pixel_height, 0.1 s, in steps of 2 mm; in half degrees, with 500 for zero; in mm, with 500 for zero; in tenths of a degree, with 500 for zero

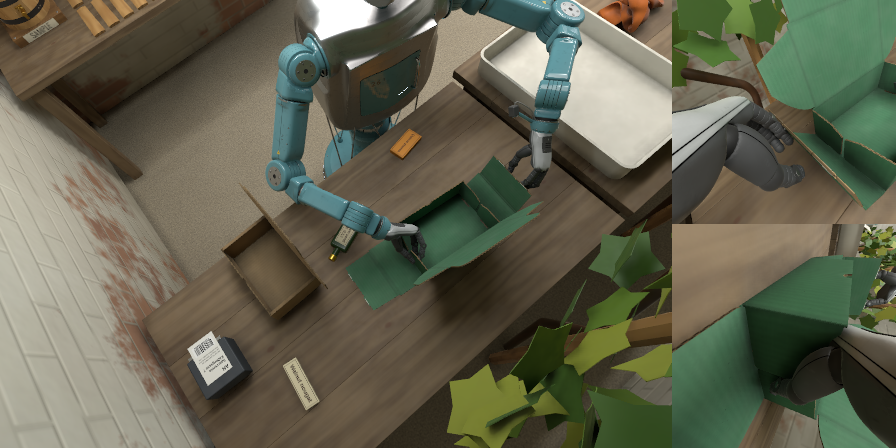R 98 1116 320, 35 65 -68, 86 7 50, 0, tips 13 37 124, 21 49 125, 2 49 125. L 375 1024 512, -40 90 -15, -32 1 95, 30, tips 15 -24 124, 21 -69 125, 4 -69 125. Base. Camera 1927, -11 93 36, 99 11 0

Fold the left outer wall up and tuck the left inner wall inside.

R413258399499499500500t507538480i497478487m504489493 L508179452489510495500t500500500i500500500m500500500 B500500500
